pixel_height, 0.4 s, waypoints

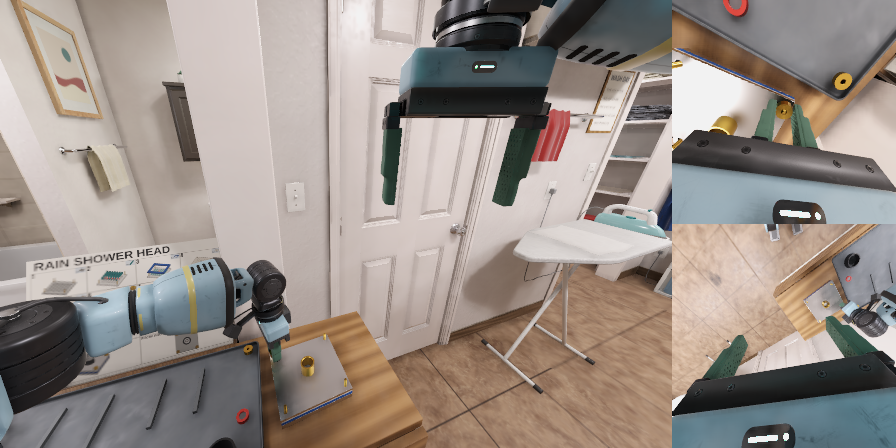R 117 56 234, 0 100 0, -100 0 3, 110. L -153 495 402, -1 100 0, -57 0 82, 22. Base. Camera 542, 0 36 93, 100 0 0

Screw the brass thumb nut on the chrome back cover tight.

R445191487 L273350048499591500515
